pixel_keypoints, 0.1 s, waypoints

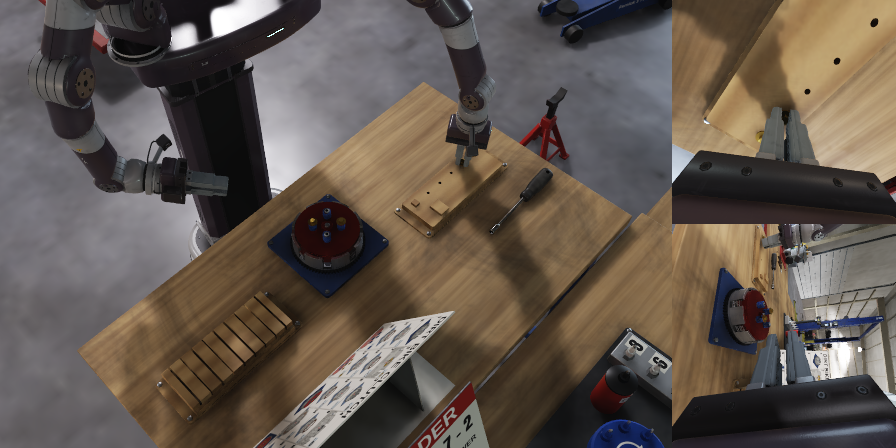R -238 -79 1440, 98 11 14, 17 -55 -82, 12. L 305 -157 1662, 1 56 83, -96 -21 16, 9. Base. Camera 2173, -2 -57 -82

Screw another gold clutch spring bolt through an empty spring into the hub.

R328433500386449500386435500 L629340481618391481626393482 B500500500
